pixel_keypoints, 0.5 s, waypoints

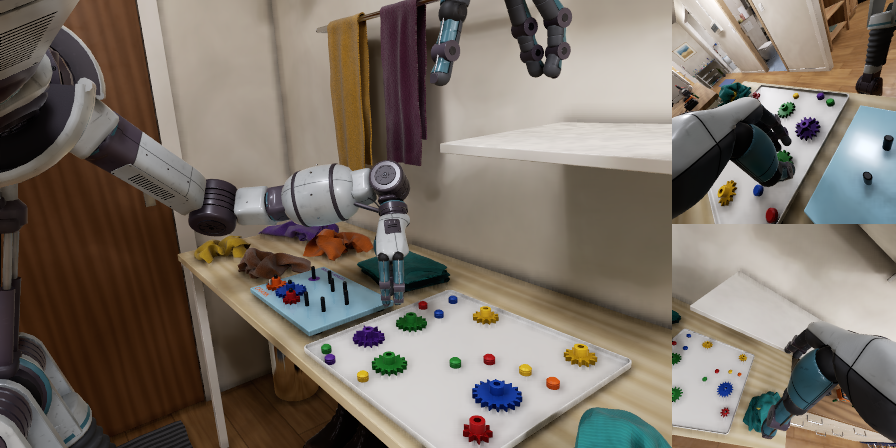R 182 -182 581, 8 96 26, 92 -17 35, 119, tips 21 -14 152, 30 130 154, 6 130 155. L 118 149 1094, 7 97 24, -2 -24 97, 30, tips 21 -33 153, 34 -83 154, 9 -83 154. Camera 518, -8 -96 -26

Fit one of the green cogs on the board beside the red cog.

R656115500605269500702258500t500500500i500500500 L570535486571607489574622483t500501500i500500500m500500500
